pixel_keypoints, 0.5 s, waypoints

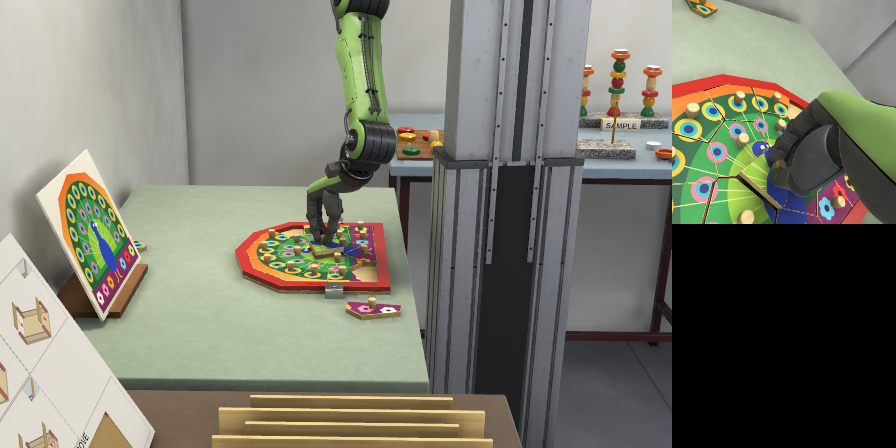R -21 19 1645, -4 94 33, -60 -29 75, 4, tips 15 36 124, 24 55 126, 6 55 125, -11 42 57. Base. Camera 1404, 1 -94 -34

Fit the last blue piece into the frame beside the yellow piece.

R487430501489524503484520501t500507498i499496499m500498499r500499500
